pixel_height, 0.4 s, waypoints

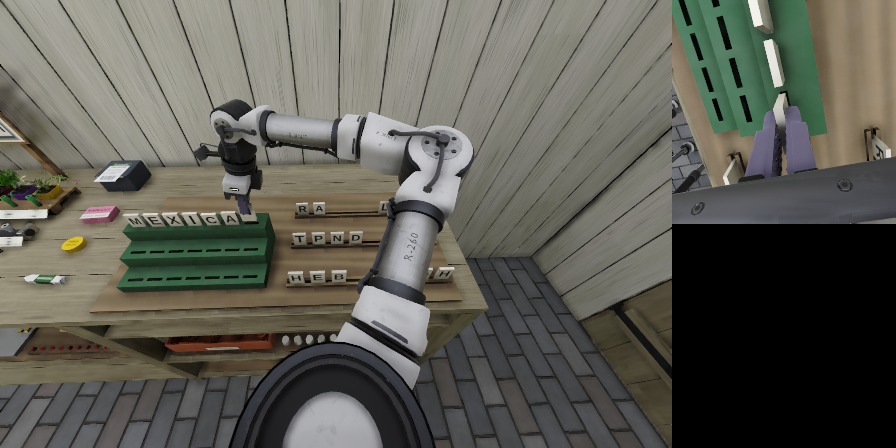R -234 412 433, -20 98 -1, -4 0 100, 6. Base. Camera 595, 0 74 67, 100 0 0

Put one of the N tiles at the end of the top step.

R245209171500500499494 B500500500
